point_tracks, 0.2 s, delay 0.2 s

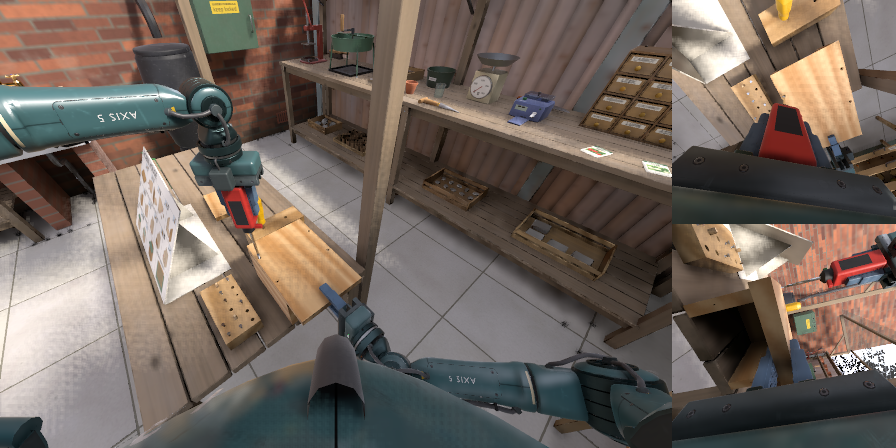R -24 159 560, -63 -54 56, 0 -72 -69, 18. L -197 -33 511, 0 72 69, 100 -1 0, 42. Base. Head 0 44. Camera 633, 0 -72 -69
0: (360.6, 332.4, 0.493)
1: (325.0, 295.7, 0.574)
2: (324.5, 287.1, 0.547)
10: (223.6, 155.6, 0.428)
11: (256.4, 207.5, 0.511)
12: (227.1, 207.6, 0.511)
base: (0.000, 0.000, 0.000)
head: (0.000, 0.768)

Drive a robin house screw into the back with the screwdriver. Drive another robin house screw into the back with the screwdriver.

0: (360.5, 331.9, 0.494)
1: (324.9, 293.5, 0.568)
2: (324.6, 288.9, 0.555)
10: (221.2, 148.7, 0.419)
11: (252.6, 202.7, 0.502)
12: (227.6, 202.8, 0.502)
